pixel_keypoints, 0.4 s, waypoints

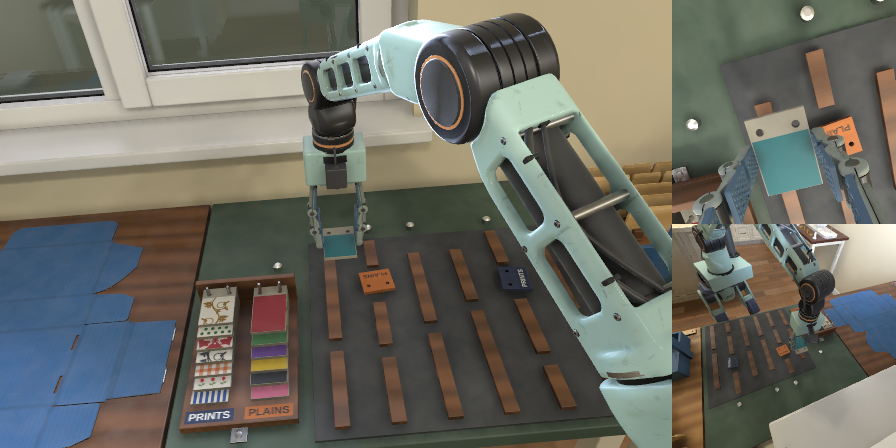R 5 16 944, 5 78 62, 100 -7 2, 55. Camera 703, -5 -78 -62

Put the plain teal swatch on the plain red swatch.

R448467440435557444476552445
